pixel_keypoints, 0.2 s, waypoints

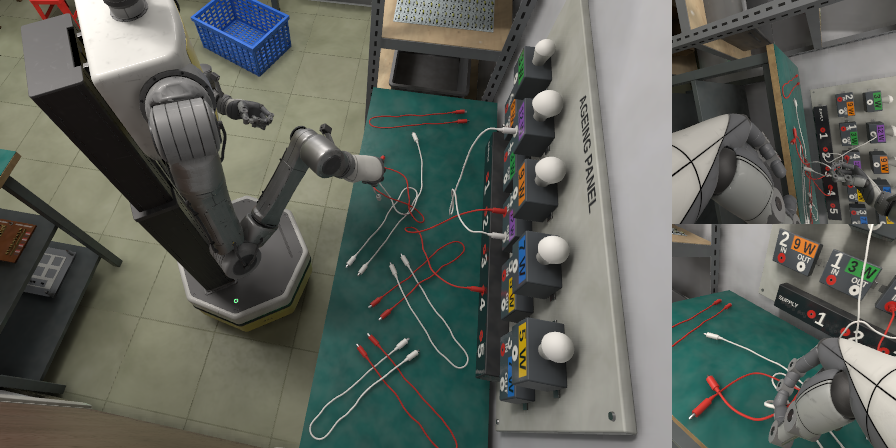R 84 -131 1125, 2 18 98, 100 -2 -2, 0, tips 19 46 123, 24 56 125, 7 49 67, -11 47 60. L -231 -312 1267, 46 63 -63, -85 11 -52, 11, tips 16 -31 123, 18 -70 124, 7 -47 80, -11 -44 71. Base. Camera 1868, -2 -45 -90

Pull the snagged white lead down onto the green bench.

R531414502526433502533435501t502511495i498489494m500500500r500499500 L412321500420347500429347500t500501500i500500500m500500500r500500500 B500500500
